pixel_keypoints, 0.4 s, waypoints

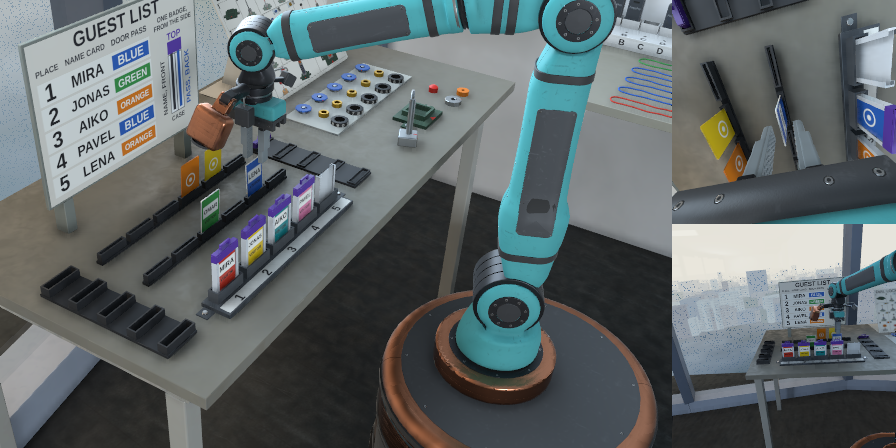R -157 -137 1555, -5 82 57, 87 32 -38, 24. Camera 1666, 6 -82 -57

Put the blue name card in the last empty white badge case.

R419319505
